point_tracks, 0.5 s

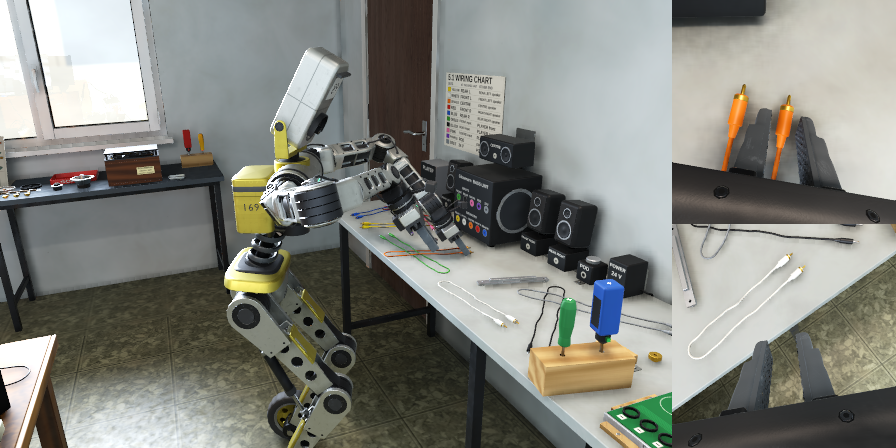R 242 50 1317, 60 77 22, -8 33 -94, 23. L 437 88 1784, 60 75 28, 3 33 -95, 23. Base. Camera 698, -4 -94 -33
0: (404.3, 205.8, 1.291)
1: (430.8, 240.0, 1.338)
2: (432.3, 246.2, 1.297)
10: (444.5, 222.5, 1.751)
11: (465.4, 251.3, 1.764)
12: (462.1, 246.6, 1.804)
base: (0.000, 0.000, 0.000)

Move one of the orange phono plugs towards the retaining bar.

0: (404.4, 205.8, 1.291)
1: (430.8, 240.1, 1.338)
2: (432.4, 246.3, 1.297)
10: (444.0, 220.5, 1.747)
11: (464.1, 248.2, 1.771)
12: (462.6, 246.0, 1.790)
